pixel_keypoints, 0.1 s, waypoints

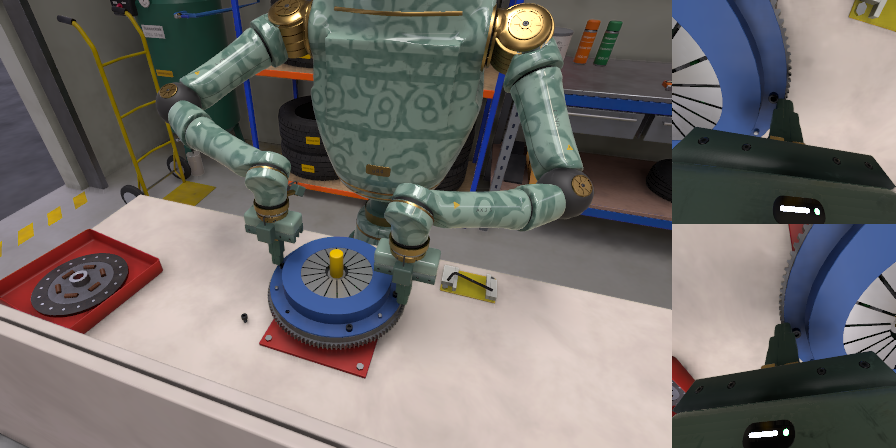R -128 75 828, -1 80 59, 94 20 -26, 0. L 132 143 738, 3 79 61, 94 19 -30, 0. Base. Camera 642, -1 -80 -60

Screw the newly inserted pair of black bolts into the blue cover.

R436480509438544509446547509 L572541489572613488559608490 B500500500
